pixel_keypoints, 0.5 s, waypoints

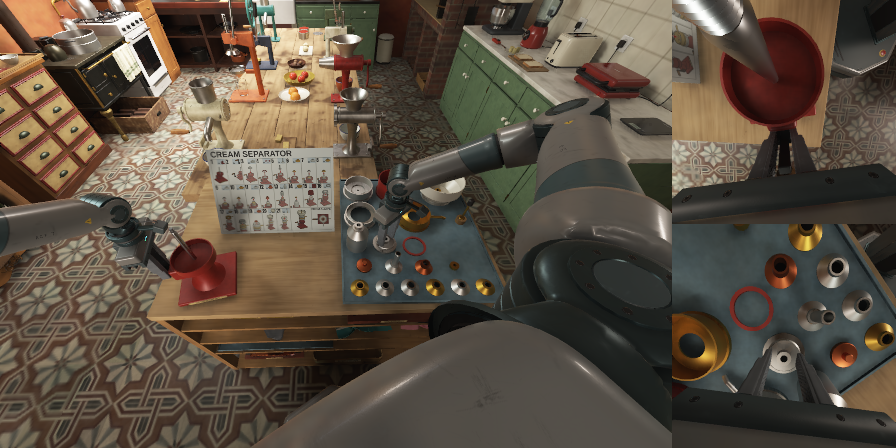R 174 49 883, -1 64 77, -75 51 -43, 44. L -499 137 748, 0 64 77, 24 75 -62, 22. Base. Head -32 50. Camera 1599, 0 -63 -77

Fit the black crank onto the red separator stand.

R555486505551517495547523514 L308532500329580493333556505 E500500
